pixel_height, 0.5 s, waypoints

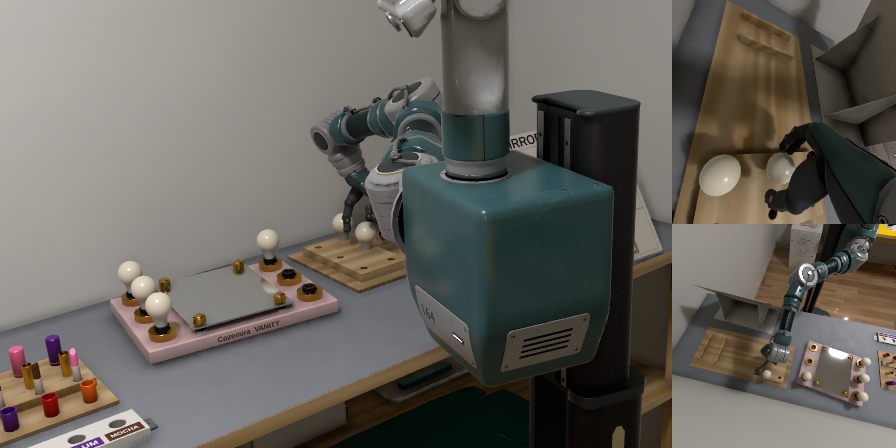R 20 608 1731, -25 97 -1, 97 25 4, 60, tips 15 9 124, 24 84 125, 6 84 125, -10 40 66, -22 39 59. Base. Camera 677, -2 32 95, 100 7 0

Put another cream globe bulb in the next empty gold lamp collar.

R365229068500500500488t500506500i500493500m500493500r500499499l500500500 B500500500
